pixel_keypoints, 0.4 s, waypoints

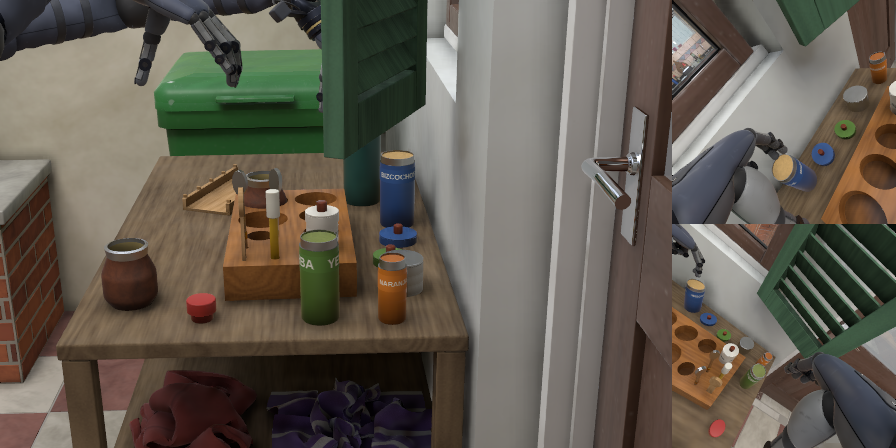R -192 -191 1208, 1 94 35, 100 -2 2, 96, tips 15 -12 123, 21 106 124, 4 106 125, -13 107 122, -28 104 102. L 24 -200 1612, 1 94 34, -91 -14 40, 83, tips 15 3 124, 24 -95 126, 6 -95 126, -10 -40 66, -22 -39 60. Base. Camera 1321, -1 -94 -35

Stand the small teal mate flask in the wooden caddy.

R345141500306280500396278500t500500500 L524197574498295560551294586t500500500i500500500m500500500r500500499l500500500 B500500500
